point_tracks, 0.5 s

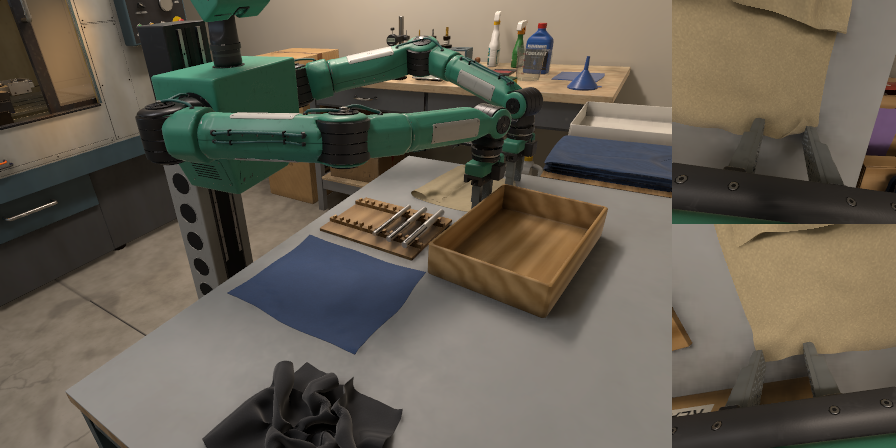R 359 -48 1083, 6 88 46, 68 -38 63, 39. L 489 -123 1203, 7 88 47, 68 -39 63, 40. Base. Camera 514, -6 -88 -48
0: (484.4, 157.4, 1.027)
1: (474.0, 207.7, 1.064)
2: (485.2, 199.4, 1.101)
10: (517.8, 136.1, 1.146)
11: (516.6, 174.9, 1.222)
12: (507.5, 181.9, 1.184)
base: (0.000, 0.000, 0.000)

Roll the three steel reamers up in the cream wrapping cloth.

0: (484.2, 159.0, 1.030)
1: (473.8, 209.1, 1.067)
2: (485.0, 200.8, 1.104)
10: (517.3, 138.0, 1.149)
11: (516.2, 176.6, 1.224)
12: (507.0, 183.7, 1.187)
